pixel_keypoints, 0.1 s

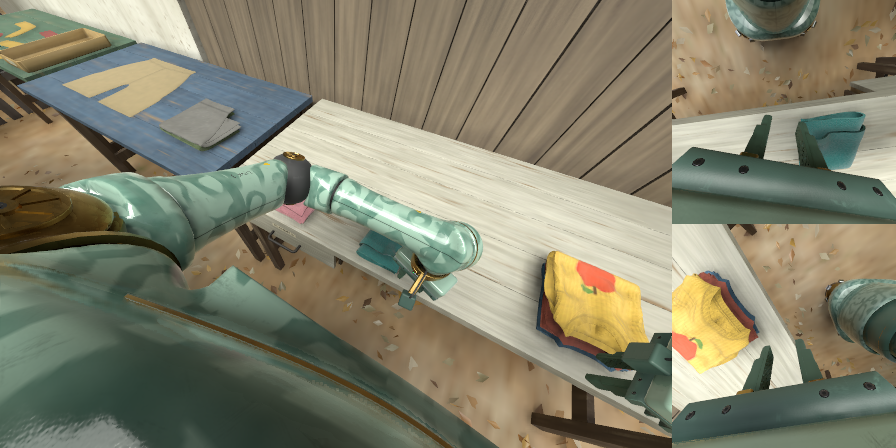R 432 237 361, 7 45 89, -73 63 -26, 32. L 172 135 525, 1 48 87, -63 -68 38, 34. Base. Head 32 56. Camera 1374, 0 -56 -83

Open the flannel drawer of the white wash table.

R864738501772699500759737500 L566543527547557524562585521 B500500500
